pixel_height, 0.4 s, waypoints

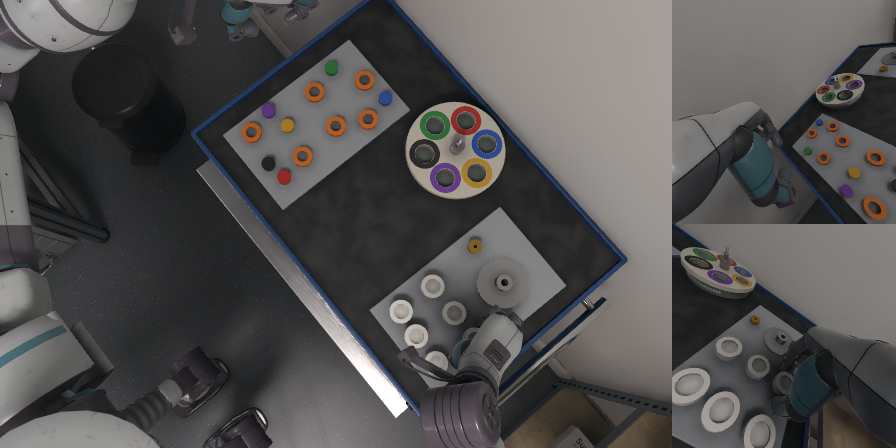R 235 1014 -28, 0 100 0, 76 0 65, 46, tips 21 25 153, 33 91 155, 9 91 154. L -100 847 455, 1 100 1, -95 1 -32, 24, tips 24 -27 133, 25 -89 135, 8 -54 93. Base. Camera 1042, 0 99 17, 100 0 0

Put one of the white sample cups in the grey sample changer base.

R476338035500501500499t500500500i500500500m500500500 L271024194500500500499t500500500i500500500m500500500 B500500500
